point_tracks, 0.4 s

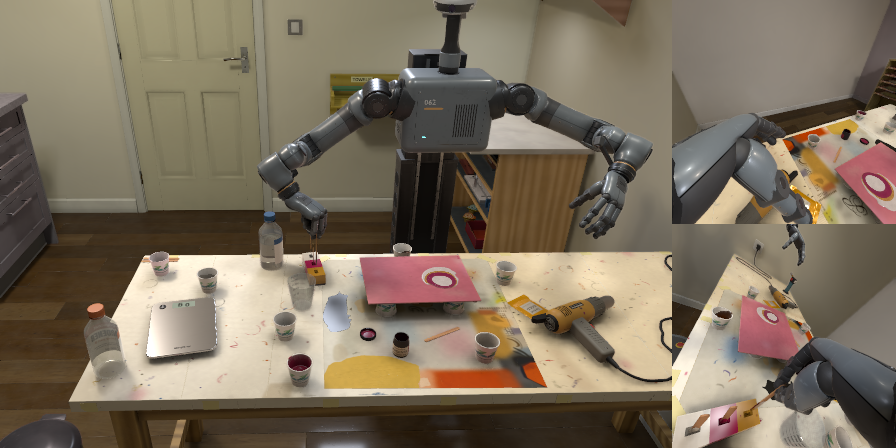R -58 31 1526, 7 87 48, 88 17 -45, 0, tips 16 41 123, 24 52 124, 6 45 64, -13 42 57. L 625 -23 1372, -63 65 43, 10 -48 87, 96, tips 17 13 122, 29 -106 123, 6 -107 125, -18 -107 121. Base. Camera 1683, 1 -88 -48
0: (310.5, 196.2, 1.468)
1: (311.5, 233.4, 1.530)
2: (317.6, 234.7, 1.521)
3: (0.016, 0.041, 0.123)
4: (0.024, 0.052, 0.124)
5: (0.006, 0.045, 0.064)
6: (-0.013, 0.042, 0.057)
10: (619.6, 182.0, 1.320)
11: (573.0, 204.0, 1.422)
12: (586.6, 225.1, 1.321)
13: (0.017, 0.013, 0.122)
14: (0.029, -0.106, 0.123)
15: (0.006, -0.107, 0.125)
16: (-0.018, -0.107, 0.121)
base: (0.000, 0.000, 0.000)

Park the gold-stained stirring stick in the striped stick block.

0: (310.5, 203.6, 1.478)
1: (311.5, 240.3, 1.540)
2: (317.7, 241.4, 1.532)
3: (0.019, 0.051, 0.119)
4: (0.023, 0.043, 0.120)
5: (0.006, 0.044, 0.064)
6: (-0.013, 0.041, 0.057)
10: (619.6, 182.1, 1.320)
11: (573.0, 204.1, 1.422)
12: (586.6, 225.2, 1.321)
